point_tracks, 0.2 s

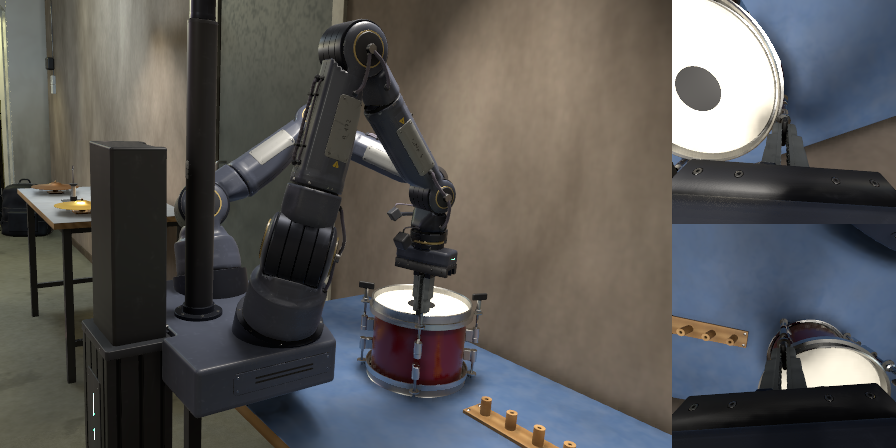R 170 162 1155, -6 98 20, -80 -16 57, 6. L 209 118 1393, -6 98 19, -15 -20 97, 6. Base. Camera 575, 6 -98 -19
0: (426.2, 245.8, 1.131)
1: (426.5, 306.2, 1.148)
2: (414.9, 303.0, 1.162)
10: (427.1, 223.3, 1.370)
11: (421.1, 271.0, 1.406)
12: (424.2, 274.0, 1.381)
base: (0.000, 0.000, 0.000)

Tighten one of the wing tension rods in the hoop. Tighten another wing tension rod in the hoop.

0: (426.2, 245.9, 1.133)
1: (434.0, 309.5, 1.133)
2: (407.9, 300.1, 1.179)
10: (427.0, 223.5, 1.371)
11: (421.0, 269.0, 1.426)
12: (423.9, 276.6, 1.362)
